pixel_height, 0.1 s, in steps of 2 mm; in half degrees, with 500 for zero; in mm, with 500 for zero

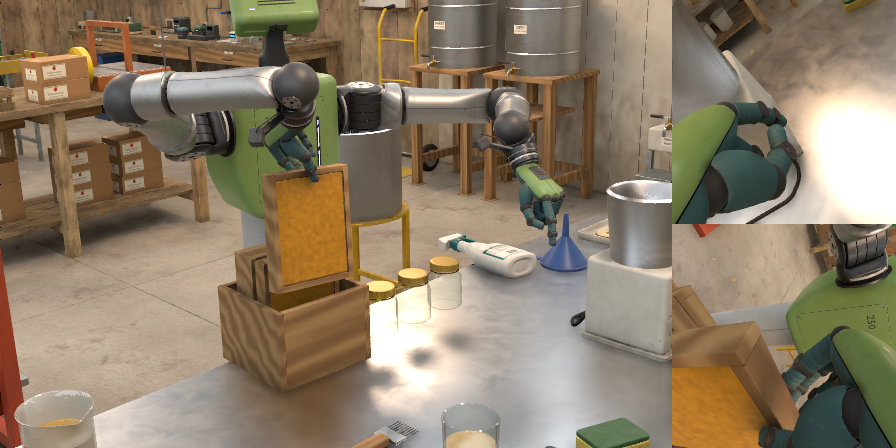R -74 401 1601, 40 86 32, -67 3 74, 22, tips 14 22 124, 19 58 126, 6 60 126, -13 57 121, -27 54 109. L 373 582 1771, -12 99 -5, -60 -3 80, 0, tips 33 -78 94, 29 -110 121, 5 -40 64, -10 -38 59, -22 -37 55. Camera 1626, -1 30 96, 100 4 0

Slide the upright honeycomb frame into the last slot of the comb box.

R299175610503500497485t498531490i501481492m500486493r501499500l500500500 L532232522t500500500i500500500m500500501r500500500l500500501
